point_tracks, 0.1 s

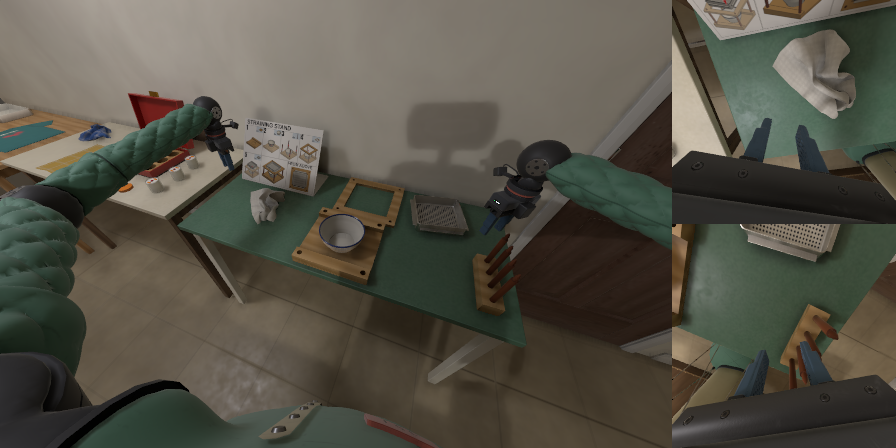R 443 11 635, -3 71 70, 95 -20 24, 45. L -438 -239 911, 0 70 71, 72 49 -49, 35. Base. Camera 683, 0 -70 -71
0: (516.9, 192.9, 0.550)
1: (482.4, 229.4, 0.627)
2: (500.1, 224.8, 0.643)
10: (216.4, 135.3, 0.826)
11: (230.7, 166.7, 0.898)
12: (224.2, 161.8, 0.924)
base: (0.000, 0.000, 0.000)

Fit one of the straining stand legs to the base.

0: (543.7, 198.8, 0.530)
1: (504.9, 235.3, 0.608)
2: (523.9, 230.7, 0.621)
10: (216.4, 135.3, 0.826)
11: (230.7, 166.8, 0.898)
12: (224.2, 161.8, 0.924)
